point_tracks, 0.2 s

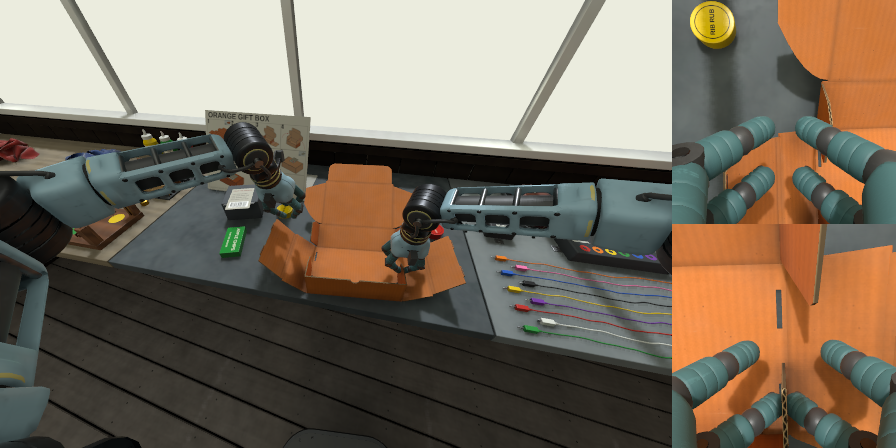R 171 104 588, 3 61 79, 99 7 -9, 37, tips 19 -23 131, 19 31 131, -19 7 128, -19 -7 128. L -123 -41 592, 14 41 90, 99 2 -16, 12, tips 19 15 131, 19 -13 131, -19 -14 130, -19 14 130. Base. Head 6 43. Camera 533, 0 -73 -68
0: (411.1, 237.1, 0.493)
1: (389.1, 261.6, 0.591)
2: (411.2, 263.5, 0.586)
3: (0.019, -0.023, 0.131)
4: (0.019, 0.031, 0.131)
5: (-0.019, 0.007, 0.128)
6: (-0.019, -0.007, 0.128)
10: (270.5, 181.1, 0.484)
11: (294.2, 207.6, 0.590)
12: (282.7, 207.5, 0.595)
13: (0.019, 0.015, 0.131)
14: (0.019, -0.013, 0.131)
15: (-0.019, -0.014, 0.130)
16: (-0.019, 0.014, 0.130)
base: (0.000, 0.000, 0.000)
head: (0.100, 0.749)

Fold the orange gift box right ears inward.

0: (410.9, 237.2, 0.493)
1: (388.9, 261.6, 0.591)
2: (411.1, 263.5, 0.586)
5: (-0.019, -0.005, 0.122)
6: (-0.019, 0.005, 0.122)
10: (300.1, 190.7, 0.515)
11: (314.4, 212.4, 0.625)
12: (302.7, 211.7, 0.628)
14: (0.019, -0.015, 0.131)
15: (-0.019, -0.015, 0.131)
16: (-0.019, 0.015, 0.131)
